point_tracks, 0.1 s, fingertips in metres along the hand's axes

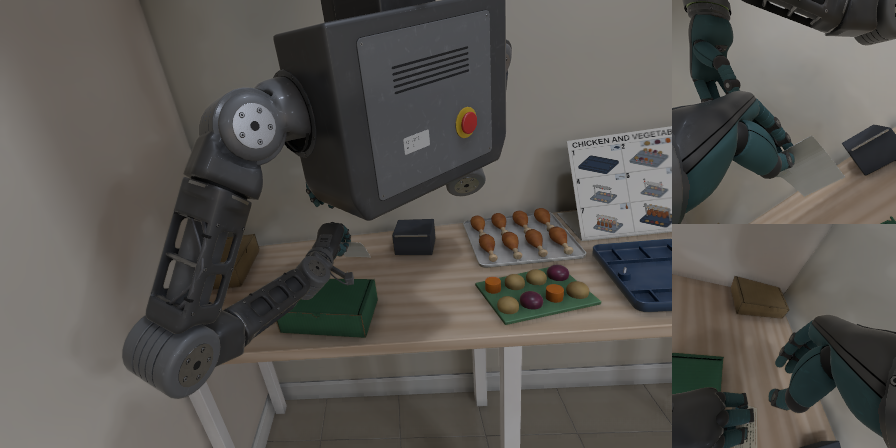R -29 -57 1055, 18 89 43, -68 -20 71, 30, tips 15 24 124, 24 69 125, 7 70 126, -10 40 66. L 25 49 1067, 33 18 92, -4 98 -18, 0, tips 16 -40 123, 21 -52 124, 4 -52 125, -13 -48 121. Base. Camera 680, -18 -89 -42
0: (314.4, 157.0, 1.004)
1: (330.4, 202.6, 1.038)
2: (317.7, 199.5, 1.073)
3 thumb: (0.015, 0.024, 0.124)
4 index: (0.024, 0.069, 0.125)
5 middle: (0.007, 0.070, 0.126)
6 ring: (-0.010, 0.040, 0.066)
10: (328.5, 234.4, 0.956)
11: (344.3, 245.4, 1.065)
12: (344.6, 237.8, 1.069)
13 thumb: (0.016, -0.040, 0.123)
14 index: (0.021, -0.052, 0.124)
15 middle: (0.004, -0.052, 0.125)
16 ring: (-0.013, -0.048, 0.121)
base: (0.000, 0.000, 0.000)

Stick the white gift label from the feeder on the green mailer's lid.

0: (314.5, 157.0, 1.004)
1: (330.5, 202.7, 1.038)
2: (317.8, 199.6, 1.073)
5 middle: (0.006, 0.069, 0.125)
10: (311.4, 244.3, 0.929)
11: (329.1, 254.5, 1.038)
12: (329.5, 246.8, 1.042)
13 thumb: (0.016, -0.046, 0.121)
14 index: (0.021, -0.047, 0.122)
15 middle: (0.004, -0.050, 0.124)
